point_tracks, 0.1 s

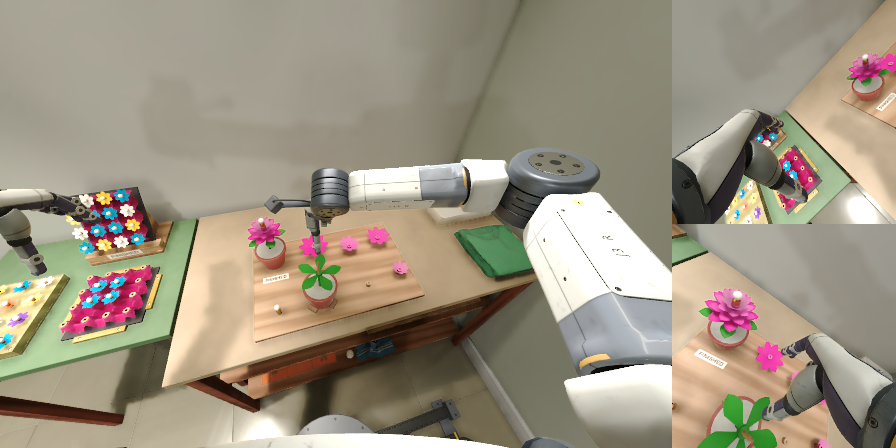R -58 30 599, -5 77 64, -23 -63 74, 88, tips 15 -5 124, 23 96 127, 6 99 125, -10 41 66, -22 40 59. L -483 30 403, 0 71 71, 2 71 -71, 96, tips 15 12 123, 21 -106 124, 4 -106 125, -13 -107 122, -28 -104 102. Base. Head -1 45. Camera 641, 0 -71 -71
0: (312.5, 196.5, 0.522)
1: (316.8, 248.7, 0.559)
2: (310.3, 221.7, 0.639)
3: (0.015, -0.005, 0.124)
4: (0.023, 0.096, 0.127)
5: (0.006, 0.099, 0.125)
6: (-0.010, 0.041, 0.066)
7: (-0.022, 0.040, 0.059)
10: (-5.3, 184.2, 0.318)
11: (36.6, 266.8, 0.362)
12: (90.7, 217.3, 0.444)
13: (0.015, 0.012, 0.123)
14: (0.021, -0.106, 0.124)
15: (0.004, -0.106, 0.125)
16: (-0.013, -0.107, 0.122)
17: (-0.028, -0.104, 0.102)
base: (0.000, 0.000, 0.000)
head: (-0.017, 0.786)

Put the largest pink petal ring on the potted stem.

0: (312.3, 194.3, 0.569)
1: (318.5, 241.9, 0.610)
2: (306.2, 217.9, 0.683)
3: (0.015, -0.006, 0.124)
4: (0.024, 0.100, 0.125)
5: (0.006, 0.099, 0.126)
10: (-5.5, 184.3, 0.318)
11: (36.4, 266.8, 0.362)
12: (90.5, 217.3, 0.444)
head: (-0.015, 0.786)
